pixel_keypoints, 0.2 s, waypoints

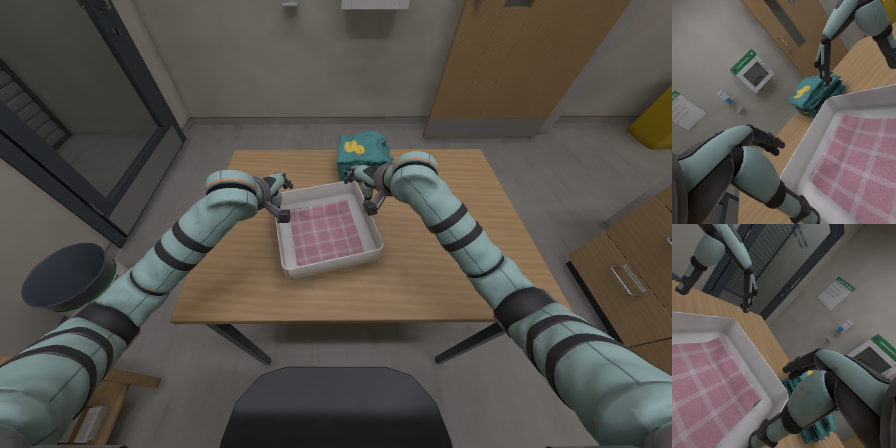R 52 -74 620, -15 45 88, -48 -81 33, 78, tips 13 -6 105, 18 86 105, 3 85 106. L -125 -53 606, 9 43 90, -16 90 -41, 80, tips 13 7 104, 18 -87 105, 3 -85 105. Base. Head 0 48. Camera 1400, 0 -60 -80

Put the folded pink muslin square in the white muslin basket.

R548409440543486447520434454t500495499i500503500m500505500 L416423443430500456444439455t500504498i500497499m500496500
